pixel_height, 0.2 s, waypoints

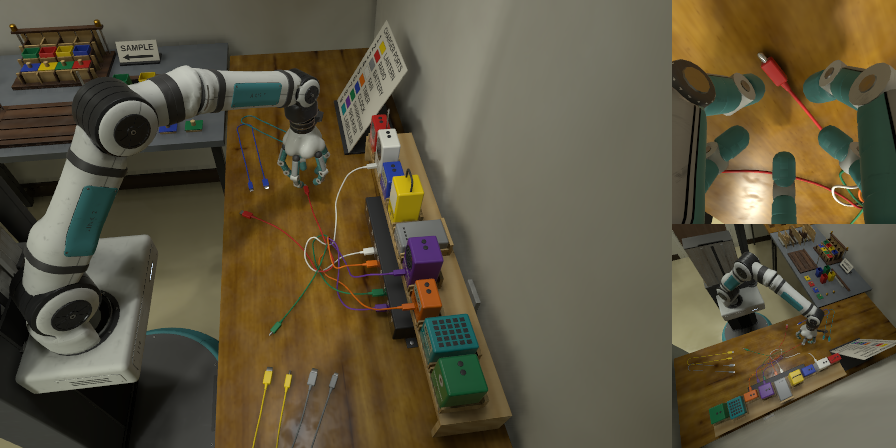R -71 830 832, 1 100 -6, 25 -6 -97, 52, tips 0 -34 147, 32 -11 147, 20 27 147, -20 28 147, -33 -11 147. Base. Camera 906, 1 78 63, 100 -1 0

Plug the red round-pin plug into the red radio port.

R305173076499501499501t500501500i500500500m501501500r500500500l500500500 B500500500
